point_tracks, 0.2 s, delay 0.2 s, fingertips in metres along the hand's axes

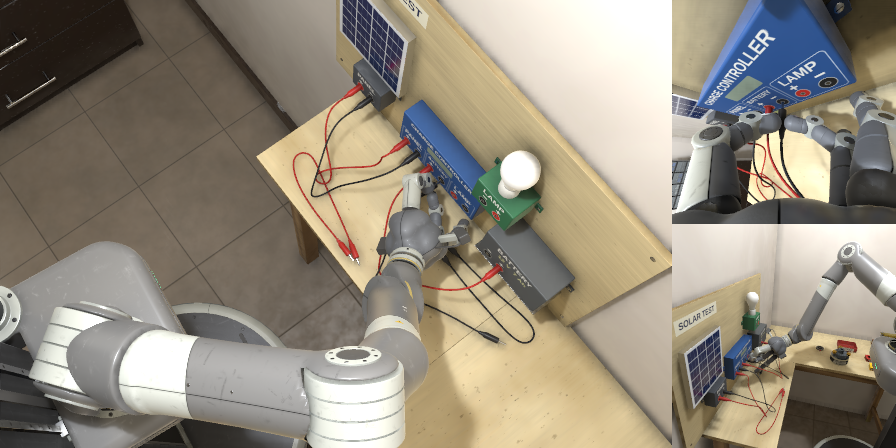R 174 -59 1336, 31 -67 67, 40 73 55, 3, tips 0 -16 160, 30 94 177, 0 10 161, -30 94 177. Base. Camera 1388, 0 -30 -95
0: (414.7, 235.4, 1.256)
1: (428.0, 185.7, 1.330)
2: (432.2, 195.2, 1.343)
3 thumb: (0.000, -0.016, 0.160)
4 index: (0.030, 0.094, 0.177)
5 middle: (0.000, 0.010, 0.161)
6 ring: (-0.030, 0.094, 0.177)
base: (0.000, 0.000, 0.000)

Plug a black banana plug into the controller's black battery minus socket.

0: (421.6, 230.0, 1.258)
1: (434.8, 181.2, 1.334)
2: (438.4, 189.5, 1.344)
3 thumb: (0.000, 0.000, 0.149)
5 middle: (0.000, -0.013, 0.145)
